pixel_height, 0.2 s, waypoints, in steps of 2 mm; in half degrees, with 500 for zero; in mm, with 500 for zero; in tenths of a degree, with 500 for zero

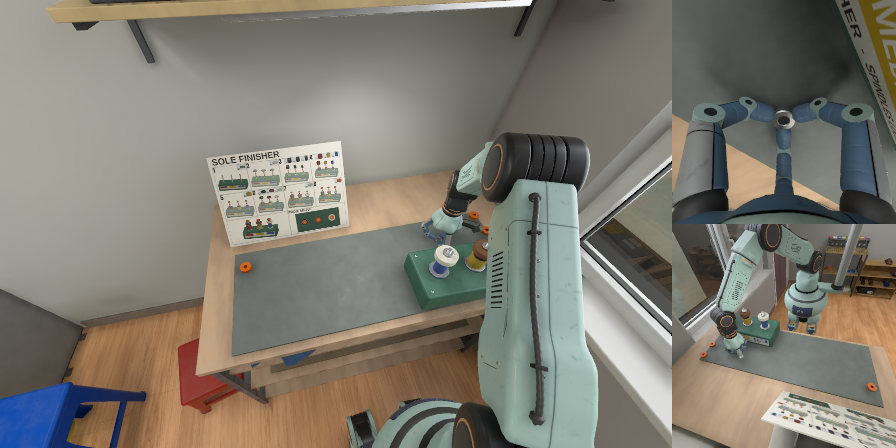R 354 726 545, 0 100 0, -86 0 -50, 22, tips 0 -20 132, 16 9 132, -15 9 132. Base. Camera 1534, 0 76 65, 100 0 0

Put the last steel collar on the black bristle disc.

R438236412500501500485t500503499i496497498m504498498
